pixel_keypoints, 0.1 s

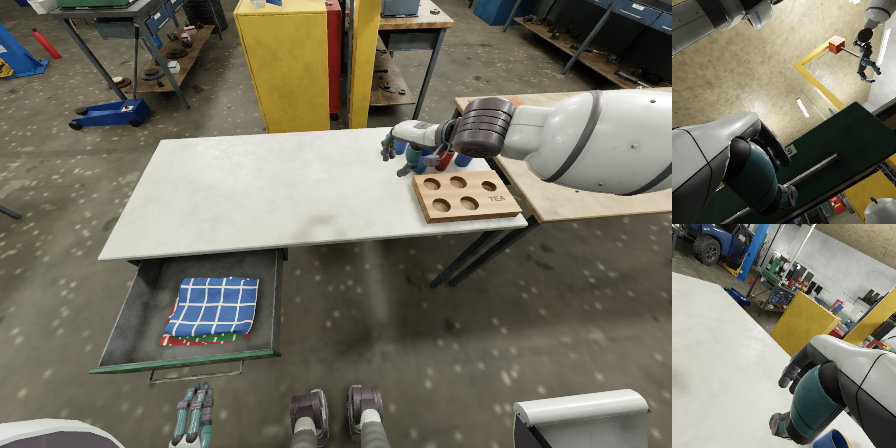R 168 -173 639, -10 38 92, -49 -82 29, 41, tips 21 27 153, 30 88 154, 6 89 154. L -364 472 622, -9 -65 75, 2 75 66, 30, tips 21 -33 153, 30 -83 155, 6 -83 154. Base. Camera 1444, 0 -55 -84

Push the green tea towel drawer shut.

R575360500563418502553398498t500499500i500500500m500500500 L355824526375741522367733523t500499500i500499500m500500501 B500500500
